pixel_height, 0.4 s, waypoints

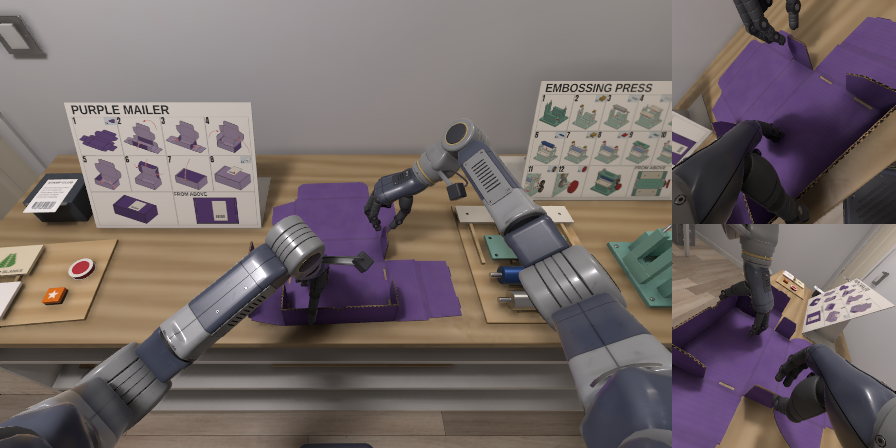R 111 566 477, -7 99 -9, -100 -7 3, 18, tips 15 30 125, 24 63 125, 6 63 125, -10 40 66, -22 39 60. L -40 622 325, -4 95 -32, -12 -32 -94, 96, tips 15 12 122, 23 -105 124, 6 -106 125, -10 -40 66, -21 -39 60. Base. Head 0 50. Camera 658, 0 77 64, 100 0 0

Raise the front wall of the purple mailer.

R384225081500500500501t500500500i500500500m500500500r499500500l500500500 L316298028498499501500t499495501i500500500m500495500r500500499l500500499 B500500500
